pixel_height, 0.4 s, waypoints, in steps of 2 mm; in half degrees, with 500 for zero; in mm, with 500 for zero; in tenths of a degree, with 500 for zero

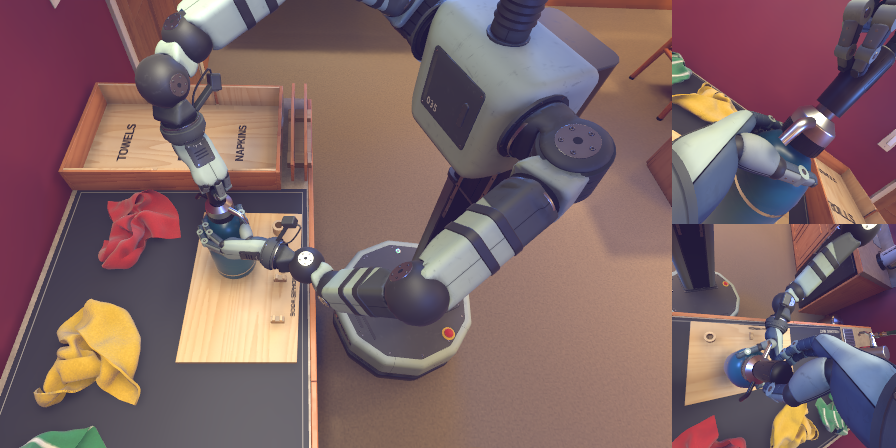R -189 584 473, -24 93 28, 63 37 -69, 29, tips 13 20 104, 21 62 106, 6 61 105, -8 34 52. L -189 710 477, -52 3 85, 85 -3 52, 65, tips 16 0 106, 19 -72 106, 5 -84 106, -9 -89 103. Base. Camera 1701, 5 83 55, 100 -6 0

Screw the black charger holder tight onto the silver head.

R207178559501605500485t501516497i498488498m500491497r500500497 L223219492500500498485t492485501i500502500m499512500r500508502 B500500500
